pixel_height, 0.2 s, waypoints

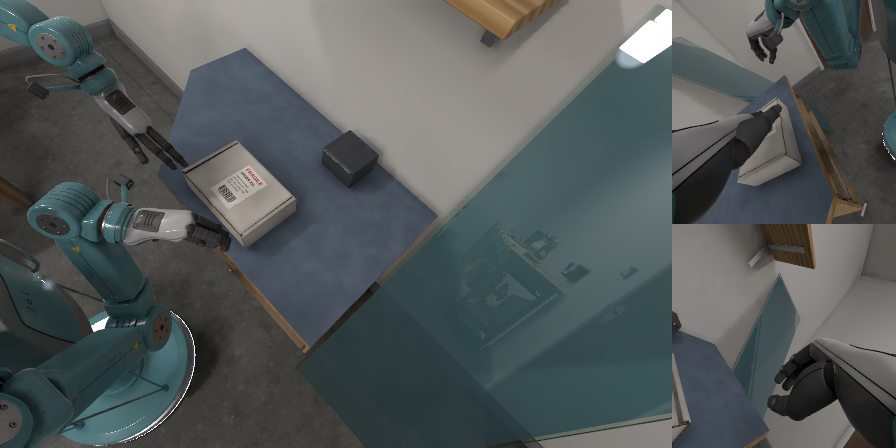R -136 548 223, 63 77 -3, 77 -63 -12, 18, tips 15 30 124, 21 63 126, 5 63 125. L -343 603 465, -2 100 2, -87 -3 50, 29, tips 55 -104 74, 26 -144 96, 5 -153 103. Base. Camera 735, 14 88 45, 99 -16 0

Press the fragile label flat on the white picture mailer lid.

R217242187499501499499t500499500 L144147133500500501499t500500500i500500500m499500499 B500500500
